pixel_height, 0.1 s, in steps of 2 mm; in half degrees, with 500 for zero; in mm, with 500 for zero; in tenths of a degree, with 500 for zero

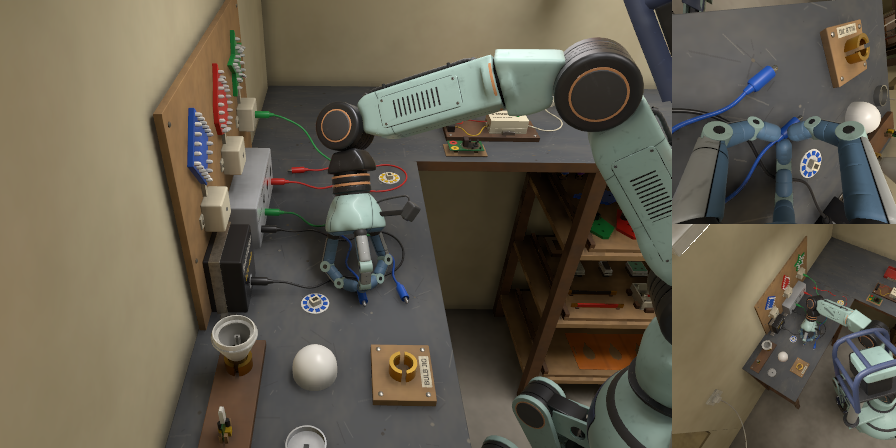R 41 594 614, 10 80 -59, -79 -30 -54, 9, tips 0 -13 132, 12 6 133, -10 6 133. Base. Camera 1452, 0 60 80, 100 0 0

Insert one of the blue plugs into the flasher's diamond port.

R360291428500500500495t500504500i499500500m501500500 B500500500
